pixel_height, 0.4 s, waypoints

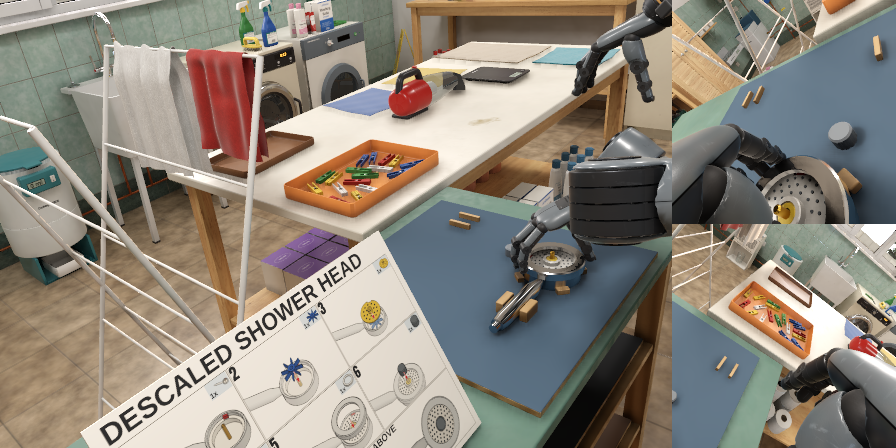R 445 319 1000, 0 100 0, -65 0 76, 96, tips 17 -13 122, 29 106 123, 6 107 125, -18 107 121. L 318 581 897, -4 100 -3, 100 3 -9, 96, tips 17 19 119, 29 -108 123, 6 -108 123, -18 -103 121. Base. Camera 633, -6 46 89, 99 13 0

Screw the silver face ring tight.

R612090314 L552257051500532499496t500491503i499510503m500503500r500499500 B500500500
